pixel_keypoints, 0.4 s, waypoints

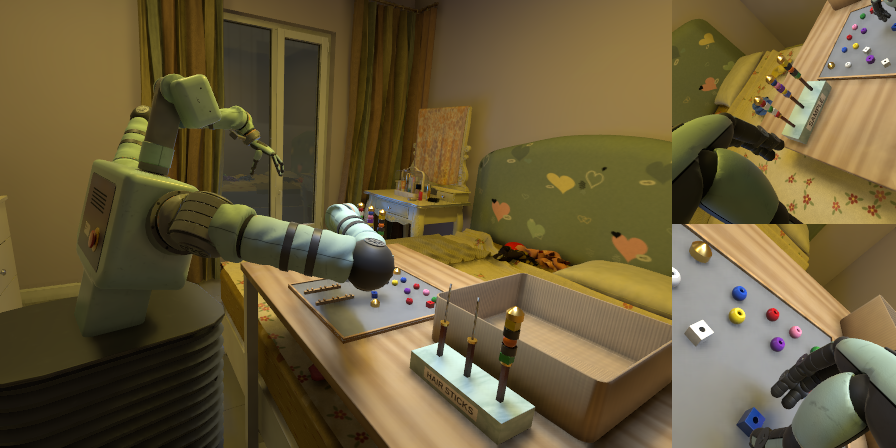R 104 156 978, -4 97 23, 99 2 13, 28, tips 13 19 104, 17 60 105, 3 60 106. L -245 -179 1258, -5 97 23, -100 -4 -5, 81, tips 13 10 103, 18 -89 104, 3 -90 105. Base. Camera 1209, 5 -97 -23

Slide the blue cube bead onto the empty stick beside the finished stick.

R541522499528585499547585500t500499500m500500500 L430370500416422500444423500 B500500500
